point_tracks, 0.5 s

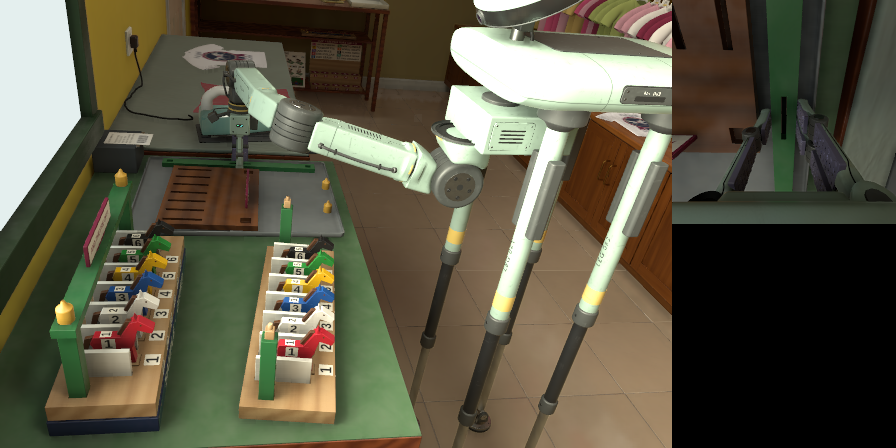R -269 -176 1553, -10 86 51, -12 -51 85, 30. Base. Camera 1524, 10 -86 -50
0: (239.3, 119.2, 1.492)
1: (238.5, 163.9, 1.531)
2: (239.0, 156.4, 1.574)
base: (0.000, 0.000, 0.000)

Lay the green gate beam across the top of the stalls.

0: (239.2, 119.2, 1.492)
1: (238.6, 163.0, 1.536)
2: (239.0, 157.2, 1.569)
